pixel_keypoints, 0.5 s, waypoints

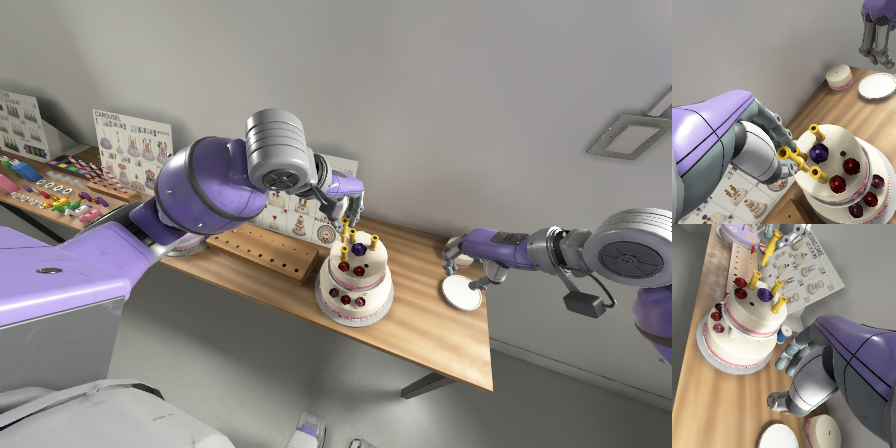R 246 101 434, 0 67 75, -64 -58 51, 30, tips 15 24 125, 23 69 125, 6 70 125, -10 40 66. L 15 -2 446, 0 67 75, -67 56 -49, 10, tips 15 -34 125, 25 -59 126, 7 -59 126, -10 -43 56. Base. Head 20 48. Camera 636, 0 -67 -74

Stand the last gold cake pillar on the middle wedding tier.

R659518499636588503615565496t500500500i500499500m500500500r500499500 L540469556530536551535528539t501488496i498507498m500506498r500501501 B500500500
